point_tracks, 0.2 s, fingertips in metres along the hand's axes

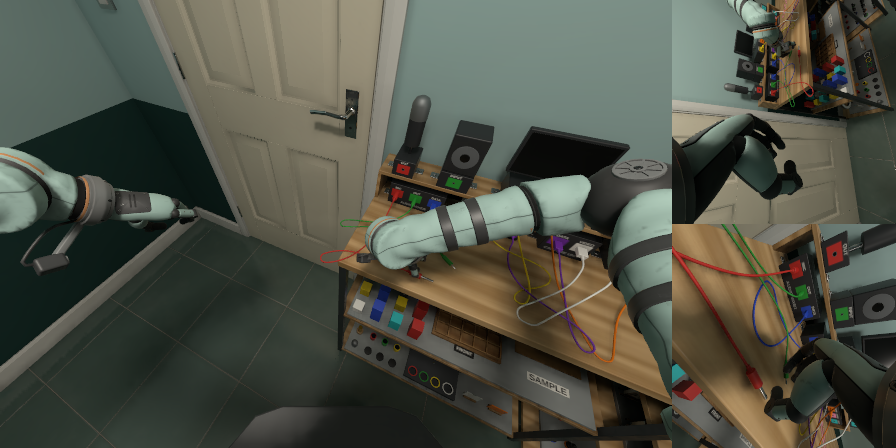R 197 98 579, 39 75 53, 46 -66 59, 13, tips 14 21 91, 14 57 92, 5 36 63. L -292 0 451, -17 29 94, -93 27 -25, 10, tips 14 -23 90, 15 -56 91, 6 -37 62. Base. Head 0 41. Camera 1366, 0 -66 -75
0: (407.7, 226.9, 0.515)
1: (417.8, 270.7, 0.569)
2: (421.6, 259.9, 0.589)
3 thumb: (0.014, 0.021, 0.091)
4 index: (0.014, 0.057, 0.092)
5 middle: (0.005, 0.036, 0.063)
10: (134.9, 197.6, 0.338)
11: (164.7, 225.5, 0.448)
12: (183.0, 221.0, 0.455)
13 thumb: (0.014, -0.023, 0.090)
14 index: (0.015, -0.056, 0.091)
15 middle: (0.006, -0.037, 0.062)
base: (0.000, 0.000, 0.000)
head: (0.000, 0.721)

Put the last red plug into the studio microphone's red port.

0: (405.8, 229.8, 0.523)
1: (415.8, 272.6, 0.578)
2: (419.7, 262.0, 0.597)
5 middle: (0.005, 0.037, 0.062)
10: (135.0, 197.6, 0.339)
11: (164.7, 225.5, 0.448)
12: (183.1, 220.9, 0.455)
